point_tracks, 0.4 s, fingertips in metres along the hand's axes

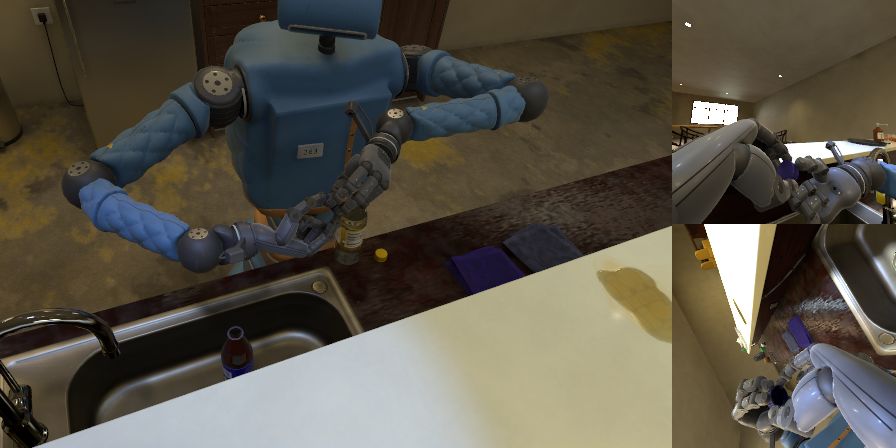R -17 -26 862, 70 -72 6, 57 60 55, 15, tips 17 24 123, 25 67 125, 6 45 63, -14 43 56. L -3 -39 860, -70 71 -6, -29 -21 93, 21, tips 17 -28 123, 25 -66 125, 6 -65 125, -13 -41 58. Camera 923, 10 -70 -71
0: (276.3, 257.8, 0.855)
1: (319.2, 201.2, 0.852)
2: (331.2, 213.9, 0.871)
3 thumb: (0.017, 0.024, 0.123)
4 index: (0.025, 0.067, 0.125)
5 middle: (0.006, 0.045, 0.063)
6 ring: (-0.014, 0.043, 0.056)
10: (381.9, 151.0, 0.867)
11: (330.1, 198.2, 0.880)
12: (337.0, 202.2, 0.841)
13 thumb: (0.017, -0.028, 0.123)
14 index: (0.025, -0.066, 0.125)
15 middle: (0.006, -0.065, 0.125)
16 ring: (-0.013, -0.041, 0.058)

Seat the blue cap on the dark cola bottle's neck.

0: (267.3, 266.1, 0.852)
1: (309.5, 208.4, 0.849)
2: (323.9, 223.7, 0.873)
3 thumb: (0.017, 0.018, 0.124)
4 index: (0.025, 0.073, 0.125)
5 middle: (0.006, 0.045, 0.065)
6 ring: (-0.014, 0.042, 0.058)
10: (382.6, 150.5, 0.868)
11: (332.0, 198.4, 0.873)
12: (336.4, 200.9, 0.849)
13 thumb: (0.020, -0.054, 0.113)
14 index: (0.024, -0.049, 0.120)
15 middle: (0.006, -0.051, 0.118)
16 ring: (-0.013, -0.041, 0.057)
